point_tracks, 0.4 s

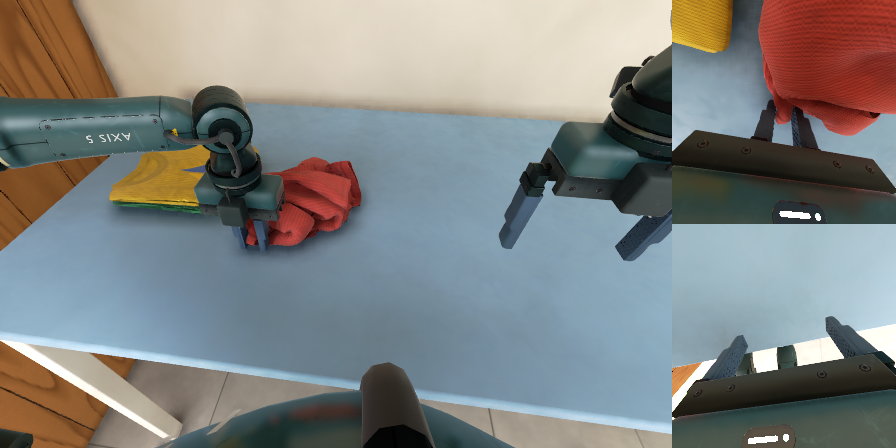R 245 17 333, 0 71 71, 99 10 -10, 110. L -133 27 514, -1 71 71, 99 9 -8, 22. Base. Head 8 45. Camera 1176, 0 -71 -71
0: (647.4, 136.9, 0.248)
1: (503.5, 233.4, 0.340)
2: (634.9, 246.1, 0.327)
10: (237.3, 180.5, 0.429)
11: (265.7, 241.1, 0.512)
12: (240.3, 238.6, 0.515)
base: (0.000, 0.000, 0.000)
head: (0.138, 0.784)

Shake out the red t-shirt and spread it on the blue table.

0: (647.1, 136.8, 0.249)
1: (503.4, 233.4, 0.340)
2: (634.7, 246.0, 0.327)
10: (237.0, 181.0, 0.429)
11: (262.3, 241.2, 0.513)
12: (243.0, 239.3, 0.515)
